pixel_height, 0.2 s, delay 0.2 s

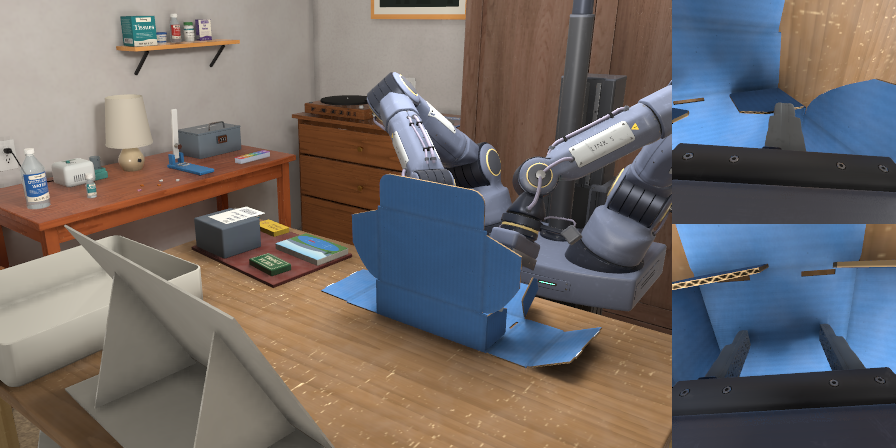R 172 548 1113, 0 100 0, 63 0 77, 76. L 267 487 968, -32 88 -35, -59 -47 -66, 0. Base. Camera 570, 0 33 94, 100 1 0

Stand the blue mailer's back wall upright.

R426254102500502501500 L496306076500499500501 B500500500
